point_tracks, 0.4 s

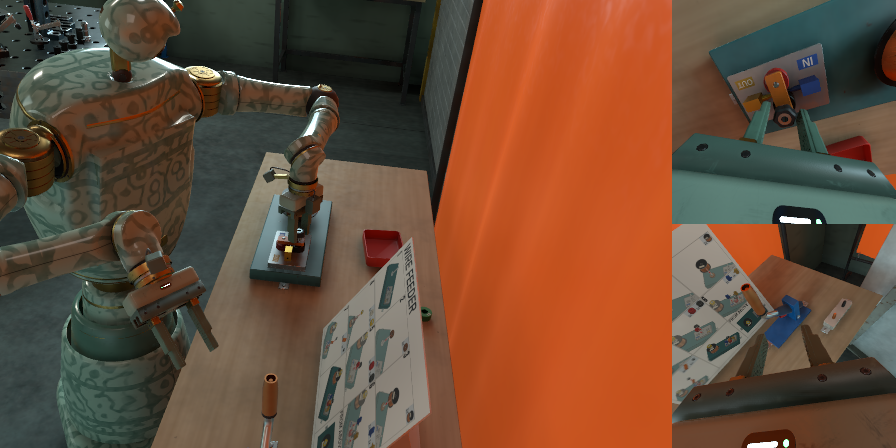R -215 194 901, 52 85 -13, -70 33 -63, 48. L -89 22 1423, -10 84 54, 57 -39 72, 38. Base. Camera 886, 9 -84 -54
0: (156.3, 282.7, 0.916)
1: (212.4, 340.3, 0.922)
2: (174.5, 361.0, 0.880)
10: (301.1, 188.9, 1.358)
11: (305.2, 227.5, 1.443)
12: (290.3, 237.2, 1.402)
base: (0.000, 0.000, 0.000)

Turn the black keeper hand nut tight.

0: (156.4, 282.7, 0.916)
1: (212.5, 340.3, 0.922)
2: (174.6, 361.1, 0.880)
10: (301.2, 189.2, 1.358)
11: (300.2, 230.7, 1.430)
12: (295.7, 234.3, 1.415)
